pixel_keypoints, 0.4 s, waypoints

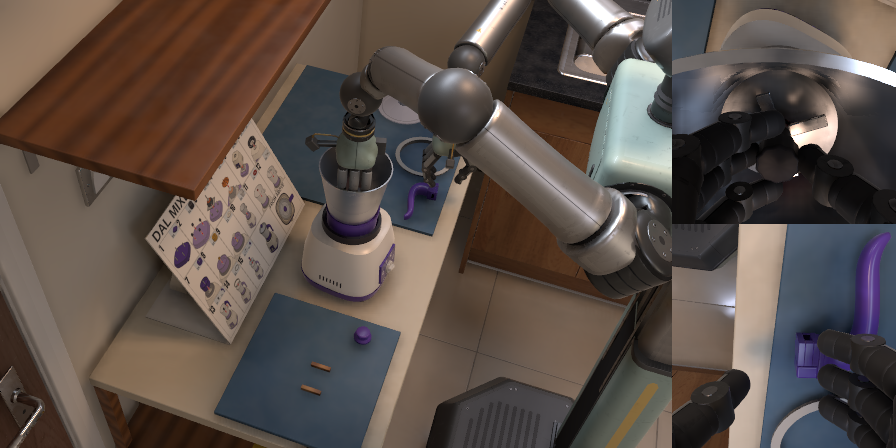R 255 -111 1742, -5 67 74, -99 -12 5, 41, tips 0 -30 145, 23 29 147, 0 29 147, -23 29 146. L 35 -71 1484, -4 67 74, 7 -74 67, 21, tips 0 16 145, 23 -9 144, 0 -22 148, -23 -7 144. Base. Camera 1291, 5 -67 -74

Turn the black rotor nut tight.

R616369500622430500593425500t500499500i500500500m500500500r500500500 L519380499516441496516454502t500492497i500501500m500519493r500500500 B500500500
